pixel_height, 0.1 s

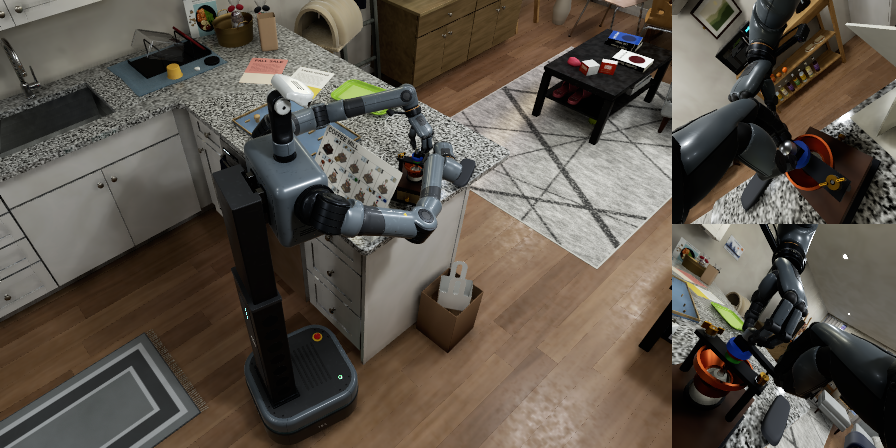R 365 1283 1610, 4 82 57, 4 -57 82, 0, tips 17 36 123, 24 48 123, 6 56 125, -14 43 56. L 296 1269 1650, -1 100 1, -65 -1 76, 21, tips 18 -27 123, 25 -65 124, 6 -65 124, -13 -40 59. Base. Camera 1494, -2 71 70, 100 2 0

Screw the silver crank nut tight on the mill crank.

R436157210501500500500t500509497i500497498m500487493r500500500 L418148224500448500497t500498500i500500500m500500500r500500500 B500500500
